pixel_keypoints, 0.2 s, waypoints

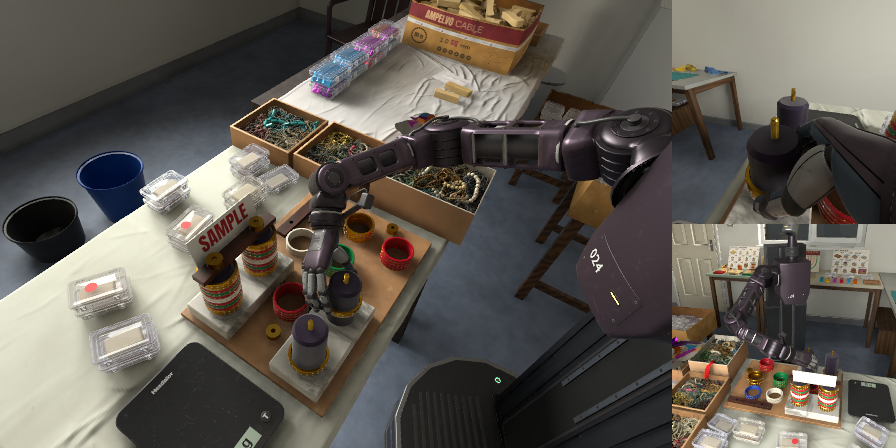R 9 122 692, 41 86 29, -60 50 -63, 66, tips 16 3 104, 18 85 105, 3 78 105, -11 85 102, -24 85 88. Base. Camera 693, 8 -68 -73

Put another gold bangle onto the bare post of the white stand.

R475531531514596522491631538t499507499i500501500m501489499r500500500l500500500 B500500500
